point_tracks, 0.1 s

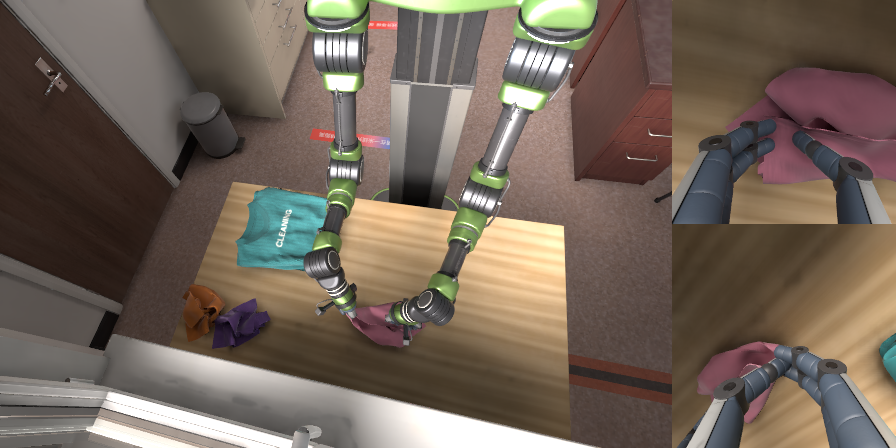R 30 257 1160, 11 49 86, -60 -66 45, 0, tips 0 -1 143, 12 -1 145, -12 4 147. L 209 307 1189, 12 44 89, -99 -6 16, 18, tips 0 18 146, 12 -17 147, -12 -17 147. Base. Camera 2022, -11 -44 -89
0: (341.4, 295.0, 1.056)
1: (347.1, 310.6, 1.155)
2: (343.0, 305.6, 1.164)
3: (0.000, -0.001, 0.143)
4: (0.012, -0.001, 0.145)
5: (-0.012, 0.004, 0.147)
10: (404.1, 312.9, 1.083)
11: (396.4, 321.3, 1.192)
12: (408.7, 322.6, 1.186)
13: (0.000, 0.018, 0.146)
14: (0.012, -0.017, 0.147)
15: (-0.012, -0.017, 0.147)
base: (0.000, 0.000, 0.000)

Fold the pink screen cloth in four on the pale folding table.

0: (341.4, 295.1, 1.056)
1: (347.1, 310.6, 1.155)
2: (343.0, 305.6, 1.164)
3: (0.000, 0.025, 0.126)
4: (0.012, -0.021, 0.132)
5: (-0.012, -0.020, 0.132)
10: (403.9, 313.3, 1.085)
11: (396.2, 321.6, 1.194)
12: (408.5, 322.9, 1.188)
13: (0.000, 0.019, 0.145)
